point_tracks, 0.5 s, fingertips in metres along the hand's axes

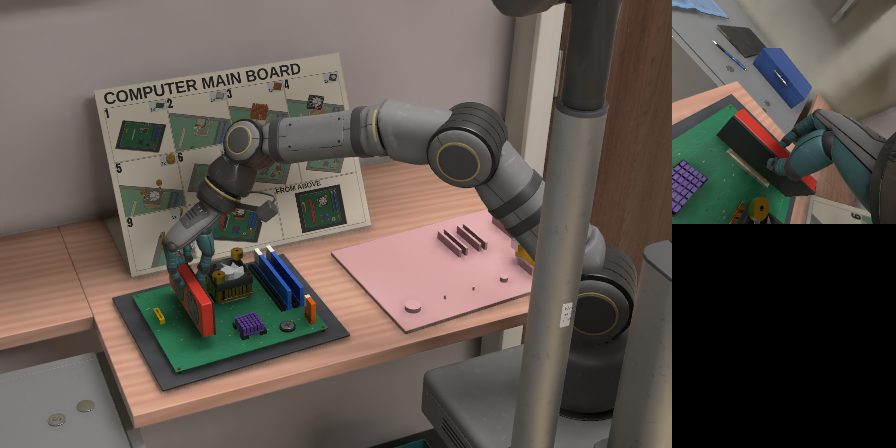R -211 79 1531, -3 85 52, -90 21 -39, 7, tips 13 25 104, 13 51 105, 6 38 53. Base. Camera 1831, 1 -85 -52
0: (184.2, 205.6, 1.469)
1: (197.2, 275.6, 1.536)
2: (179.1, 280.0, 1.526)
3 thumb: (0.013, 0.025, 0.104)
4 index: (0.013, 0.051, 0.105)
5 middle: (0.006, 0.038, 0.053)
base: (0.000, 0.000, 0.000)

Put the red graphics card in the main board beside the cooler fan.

0: (185.2, 211.8, 1.473)
1: (195.1, 282.0, 1.540)
2: (181.9, 285.1, 1.532)
3 thumb: (0.014, 0.039, 0.100)
4 index: (0.015, 0.039, 0.101)
